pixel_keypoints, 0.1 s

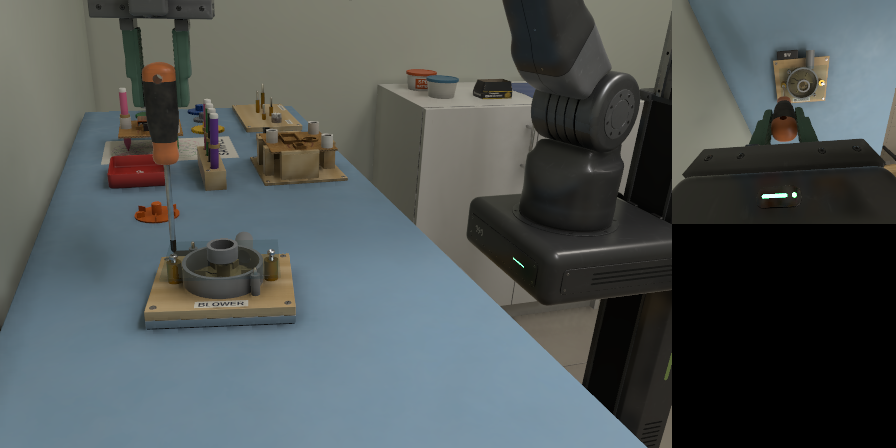R -175 -131 616, -2 93 37, 99 -3 13, 31. Base. Camera 1172, 3 -92 -38

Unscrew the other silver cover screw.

R317125499310302515345308483 B500500500
